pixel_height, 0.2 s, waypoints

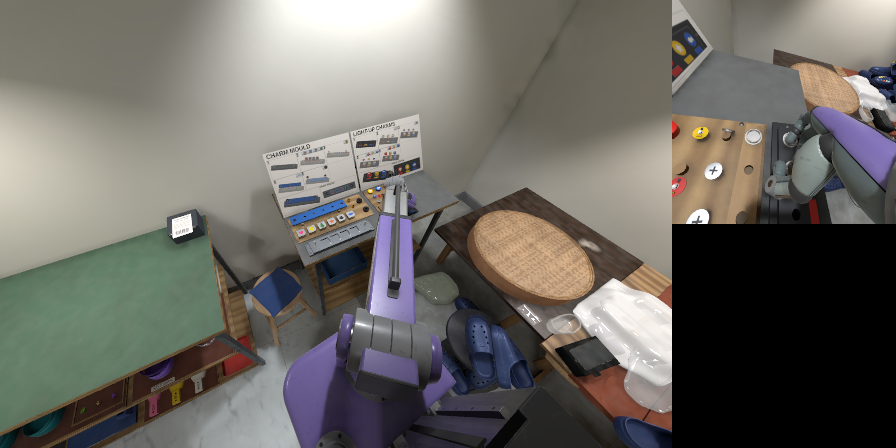R 315 777 763, -13 94 31, 99 12 6, 13, tips 18 25 104, 17 70 105, 7 36 86, -9 31 78, -18 32 70. Base. Head -31 50. Camera 814, 0 77 64, 100 0 0

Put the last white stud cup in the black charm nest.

R400198029500500500499t500500500i500500500m500500500r500500500l500500500 B500500500 E500500
